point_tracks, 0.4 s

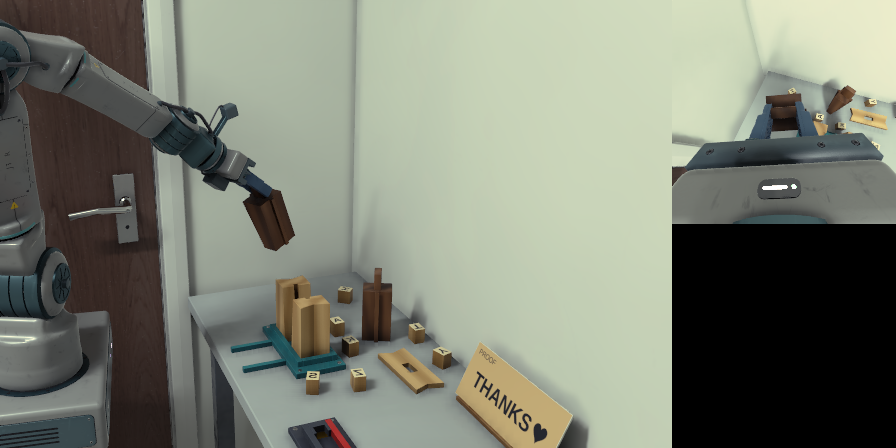R -150 -69 1468, 58 42 70, 70 18 -69, 32. Camera 703, 1 -95 -33
0: (213.7, 157.2, 1.384)
1: (248.5, 185.1, 1.486)
2: (265.5, 189.1, 1.450)

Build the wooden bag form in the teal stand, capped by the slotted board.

0: (239.8, 153.7, 1.343)
1: (273.6, 195.1, 1.428)
2: (283.5, 200.7, 1.397)
